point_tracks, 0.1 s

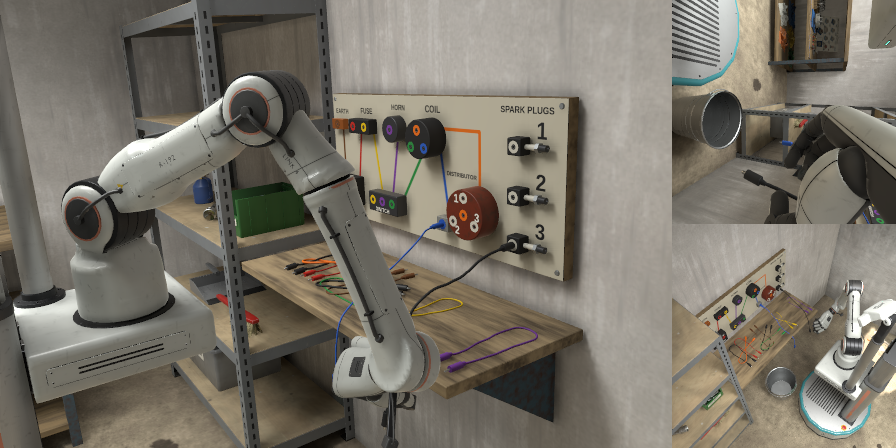R 90 328 1138, 44 46 77, -86 -5 51, 20, tips 24 37 154, 24 95 157, 9 61 105, -14 57 94, -30 55 85. Base. Camera 1315, -7 -96 -26
0: (357.0, 381.7, 1.045)
1: (392.7, 400.2, 1.128)
2: (373.7, 396.0, 1.148)
3: (0.024, 0.037, 0.154)
4: (0.024, 0.095, 0.157)
5: (0.009, 0.061, 0.105)
6: (-0.014, 0.057, 0.094)
7: (-0.030, 0.055, 0.085)
base: (0.000, 0.000, 0.000)

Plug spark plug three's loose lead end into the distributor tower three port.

0: (363.1, 387.7, 1.065)
1: (398.0, 407.6, 1.146)
2: (379.5, 402.5, 1.167)
5: (0.009, 0.062, 0.105)
7: (-0.030, 0.056, 0.084)
